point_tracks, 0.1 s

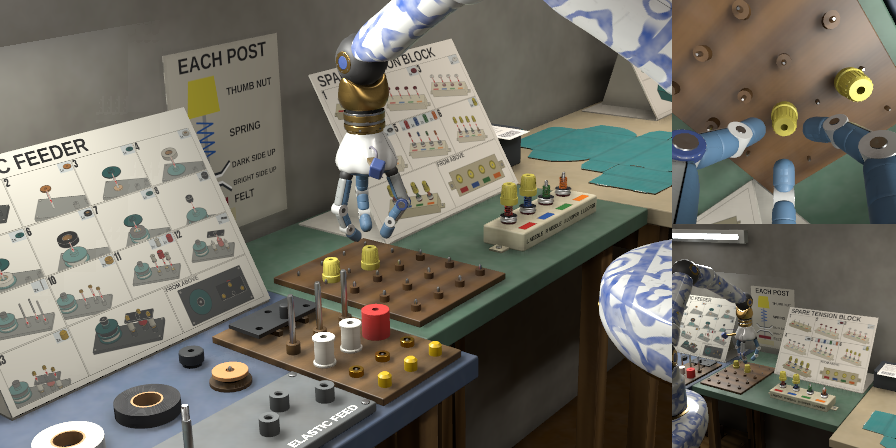R 49 5 1548, 5 95 32, -93 -7 36, 34, tips 0 -25 146, 22 13 146, -22 12 146. Base. Camera 582, -4 -95 -32
0: (364.8, 148.3, 1.510)
1: (385.5, 228.0, 1.538)
2: (351.1, 225.3, 1.558)
3: (0.000, -0.025, 0.146)
4: (0.022, 0.013, 0.146)
5: (-0.022, 0.012, 0.146)
base: (0.000, 0.000, 0.000)

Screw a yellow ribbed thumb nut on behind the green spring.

0: (364.8, 152.4, 1.512)
1: (385.5, 231.9, 1.541)
2: (351.2, 229.2, 1.560)
3: (0.000, -0.025, 0.147)
4: (0.023, 0.012, 0.146)
5: (-0.021, 0.013, 0.146)
